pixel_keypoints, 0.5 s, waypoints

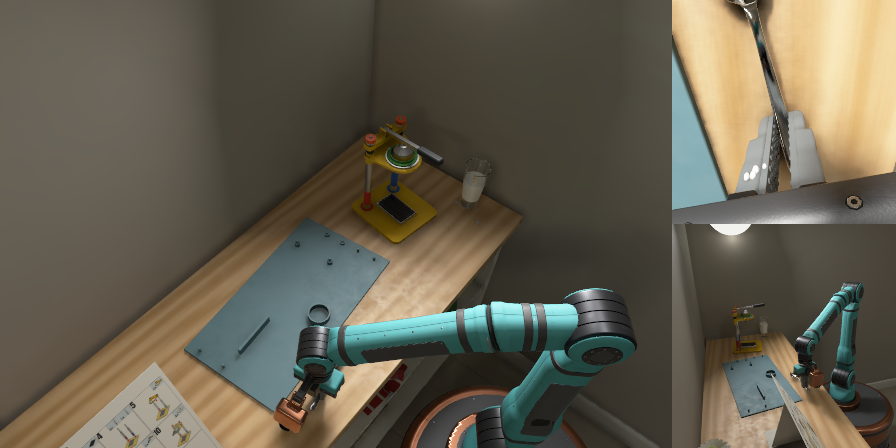R -39 410 1386, 0 64 77, 88 37 -31, 10. Base. Camera 1347, 0 -64 -77

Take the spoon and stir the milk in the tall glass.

R507673487499699490504707492 B500500500
